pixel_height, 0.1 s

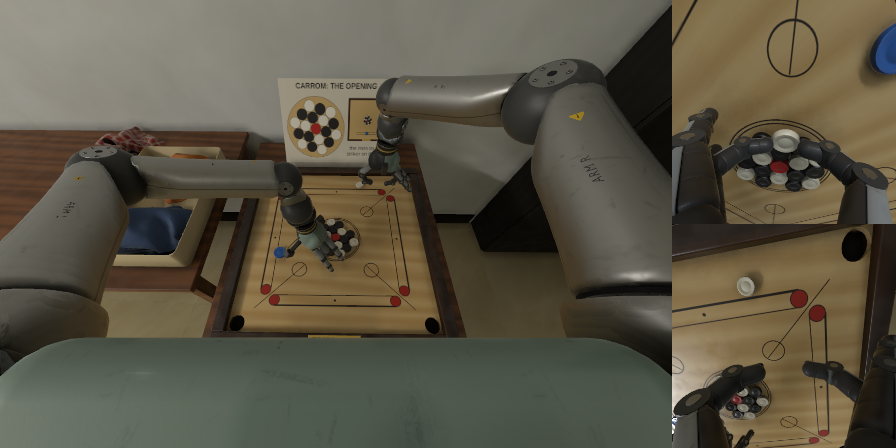R 144 573 529, 0 100 0, 100 0 -9, 37, tips 0 -28 129, 23 101 130, 0 26 130, -23 103 129. L -57 653 329, 15 99 5, -71 7 70, 24, tips 0 23 129, 23 -80 144, 0 -19 131, -23 -80 144. Base. Head 0 57. Camera 682, 0 84 54, 100 0 0

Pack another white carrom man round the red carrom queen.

R377184109500500500501t500500500i500501499m500500500r500500500 L318249025499502500485t500497499i500497498m500504498r500497499 B500500500
